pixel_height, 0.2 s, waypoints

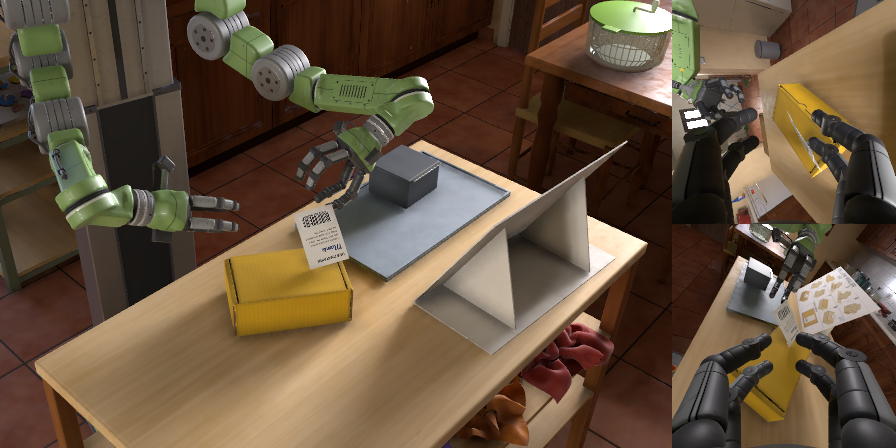R -172 860 1204, 81 40 43, 59 -51 -63, 26, tips 18 -21 147, 18 21 147, -18 21 147, -18 -22 147. L -14 884 1333, -70 55 -45, 46 84 30, 60, tips 18 38 147, 18 -38 147, -18 -38 147, -18 37 147. Base. Camera 1068, 1 59 81, 100 -3 0

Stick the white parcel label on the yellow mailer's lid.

R230209208487490477499t500500500m500500500r500500500 L316189184500500500501t500500500i500500500m500499500r500500500 B500500500
